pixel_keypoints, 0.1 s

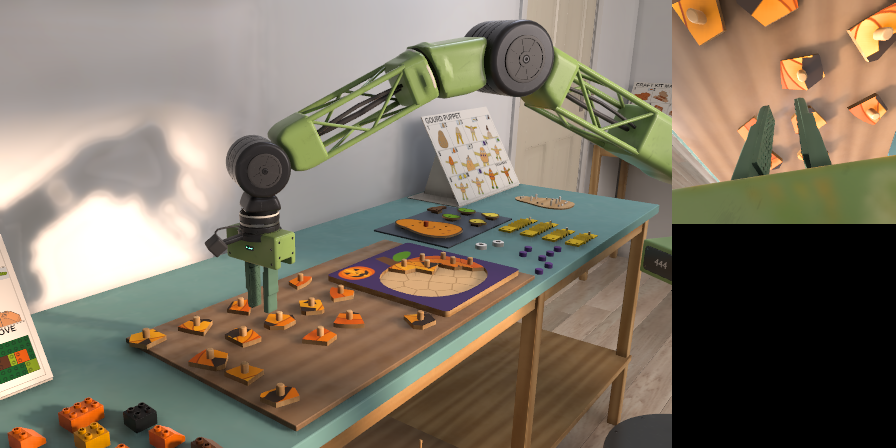R -121 141 1072, 0 96 28, -78 -17 60, 25. Base. Camera 497, 0 -96 -28

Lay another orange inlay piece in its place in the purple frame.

R401532470414643470395632470 B500500500
